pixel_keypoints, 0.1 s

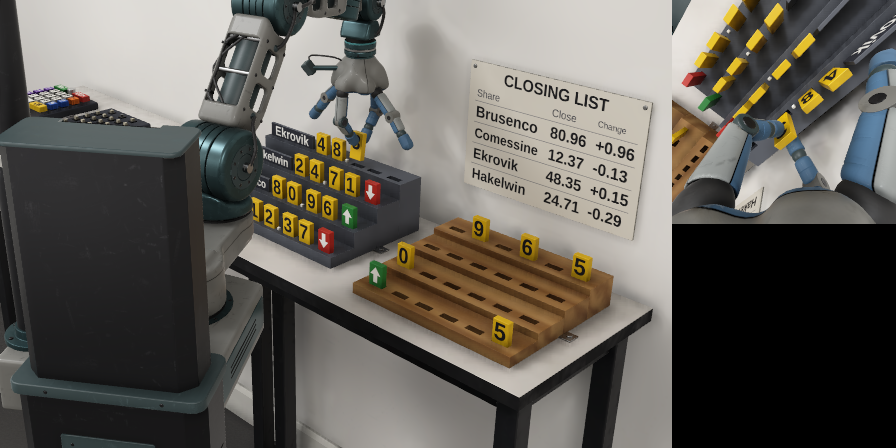R 44 -170 1905, -1 91 41, 71 -29 64, 8, tips 0 -13 156, 124 0 138, 0 14 159, -124 0 138. Base. Camera 764, 1 -91 -41

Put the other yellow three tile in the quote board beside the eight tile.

R523281501519373502526370500t500504498i500500500m500493497 B500500500
